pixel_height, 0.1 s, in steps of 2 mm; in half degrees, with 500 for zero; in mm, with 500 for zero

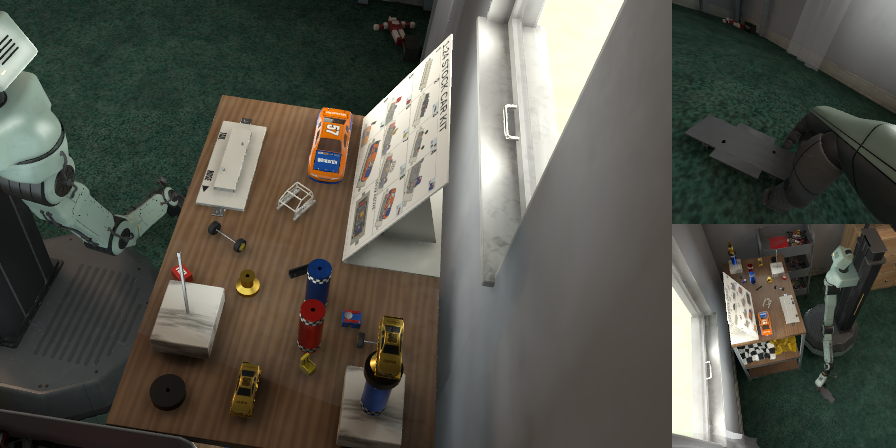R -296 1827 1495, -7 97 25, 94 -2 33, 50, tips 20 8 149, 19 100 150, 8 53 89, -13 48 80. Camera 1850, 7 77 63, 100 -9 0

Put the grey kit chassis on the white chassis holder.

R202217010500499500497t500503500i500499500m501500500r500501500
